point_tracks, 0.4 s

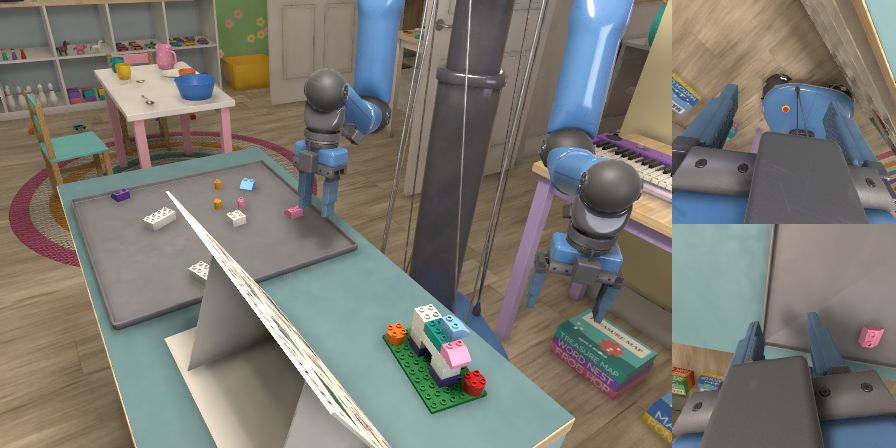R -39 -36 964, -10 91 39, -79 -31 53, 47. L 381 135 812, -4 85 53, -96 -19 23, 94. Base. Camera 1394, 4 -85 -53
0: (320.5, 145.4, 0.916)
1: (328.7, 209.7, 0.946)
2: (302.5, 199.8, 0.982)
10: (586.3, 244.5, 0.748)
11: (527.8, 296.2, 0.824)
12: (600.5, 311.7, 0.799)
base: (0.000, 0.000, 0.000)

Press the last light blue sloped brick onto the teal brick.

0: (294.8, 134.1, 0.985)
1: (302.8, 193.5, 1.023)
2: (276.7, 184.4, 1.050)
10: (586.3, 244.6, 0.748)
11: (527.8, 296.3, 0.824)
12: (600.5, 311.7, 0.799)
